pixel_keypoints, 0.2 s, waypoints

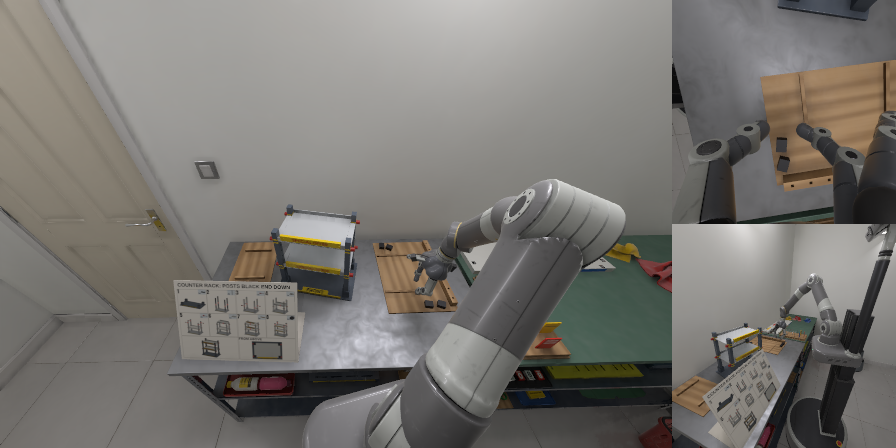R 323 234 896, -25 70 67, 14 -66 74, 35, tips 0 -31 176, 30 122 160, 0 27 178, -30 125 157. Base. Camera 904, 0 -77 -64

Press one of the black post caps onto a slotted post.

R607572529591608519588587529t500500500i500503497m500502500r500500500 B500500500
